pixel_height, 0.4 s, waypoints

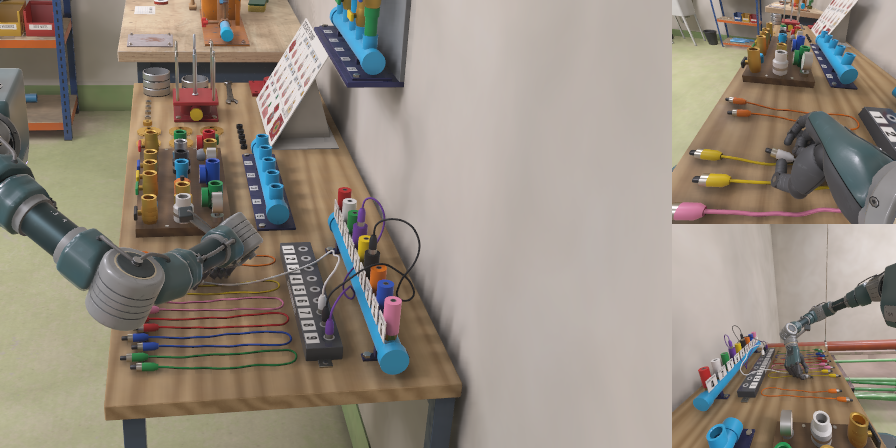R -237 906 1553, -50 87 6, 12 0 99, 12, tips 17 28 106, 18 67 108, 7 43 74, -10 40 66, -21 39 59. Base. Camera 915, 2 44 90, 100 -5 0

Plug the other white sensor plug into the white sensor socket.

R195277007500500500501t500500500i499501500m500500500r500500500l500500500
